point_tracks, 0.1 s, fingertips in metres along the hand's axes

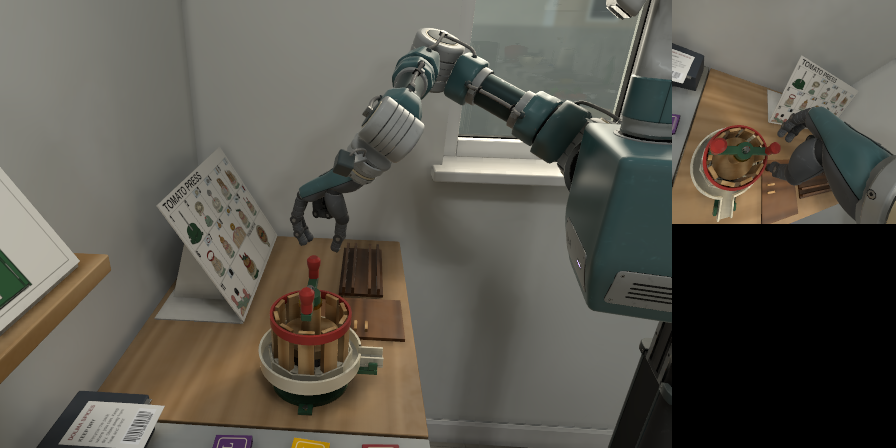R -26 26 776, -3 91 42, -87 -23 45, 41, tips 14 19 124, 24 74 125, 6 75 125, -10 40 64, -22 40 56. Base. Camera 609, 2 -91 -42
0: (320.4, 169.3, 0.726)
1: (335.2, 243.4, 0.762)
2: (304.0, 234.4, 0.789)
3 thumb: (0.014, 0.019, 0.124)
4 index: (0.024, 0.074, 0.125)
5 middle: (0.006, 0.075, 0.125)
6 ring: (-0.010, 0.040, 0.064)
7 little: (-0.022, 0.040, 0.056)
base: (0.000, 0.000, 0.000)

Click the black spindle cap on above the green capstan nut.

0: (326.7, 170.2, 0.775)
1: (340.7, 239.6, 0.811)
2: (310.9, 231.3, 0.839)
3 thumb: (0.015, 0.018, 0.125)
4 index: (0.024, 0.075, 0.125)
5 middle: (0.007, 0.075, 0.125)
6 ring: (-0.009, 0.040, 0.066)
7 little: (-0.022, 0.040, 0.058)
